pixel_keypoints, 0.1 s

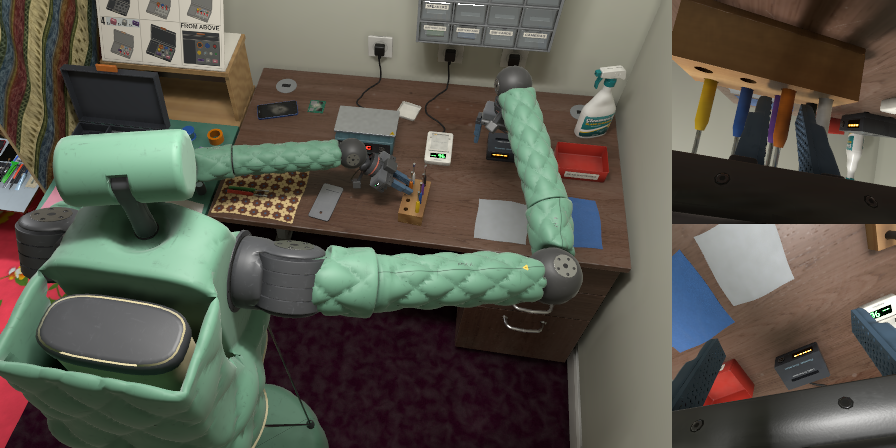R 440 -217 1669, 5 59 81, -92 -29 26, 110. L 218 -112 1852, 83 44 35, 18 -80 57, 23. Base. Camera 1673, -5 -59 -81

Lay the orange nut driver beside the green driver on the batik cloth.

R668330500 L539415500572439497570447504 B500500500
